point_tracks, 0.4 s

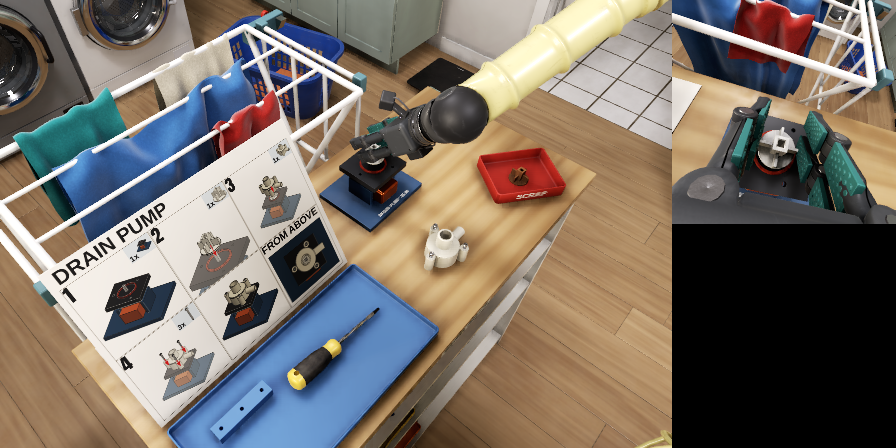R 68 -156 999, -53 5 85, 68 -57 46, 39. Camera 817, 0 -63 -78
0: (411.1, 129.1, 0.898)
1: (360.1, 149.7, 0.986)
2: (380.3, 134.1, 1.013)

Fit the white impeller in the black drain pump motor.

0: (410.2, 136.5, 0.911)
1: (361.6, 155.0, 1.001)
2: (378.2, 141.9, 1.024)
